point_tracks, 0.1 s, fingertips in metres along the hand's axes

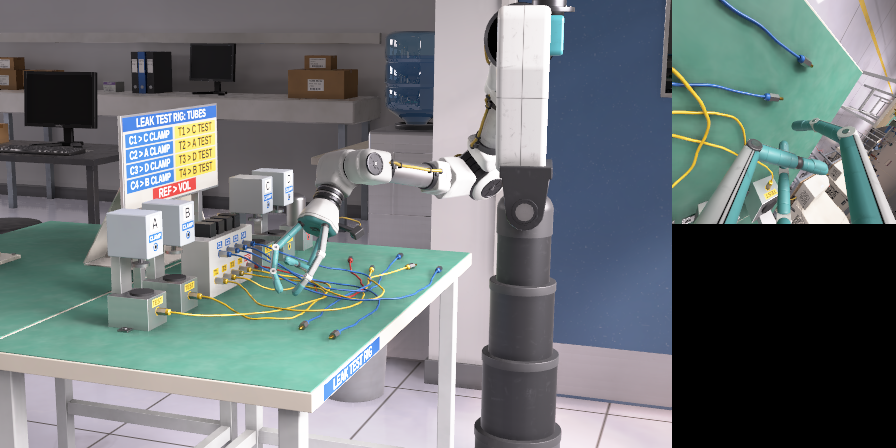R -89 131 1978, -33 84 -43, -36 -54 -76, 50, tips 0 53 154, 17 10 199, -18 10 199. Base. Camera 562, 0 -98 -18
0: (310.8, 238.3, 2.029)
1: (296.6, 298.8, 2.004)
2: (282.5, 281.5, 1.951)
3 thumb: (0.000, 0.053, 0.154)
4 index: (0.017, 0.010, 0.199)
5 middle: (-0.018, 0.010, 0.199)
base: (0.000, 0.000, 0.000)

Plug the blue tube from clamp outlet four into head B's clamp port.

0: (318.5, 245.0, 2.042)
1: (309.1, 305.8, 2.012)
2: (299.7, 289.3, 1.956)
5 middle: (-0.018, 0.010, 0.200)
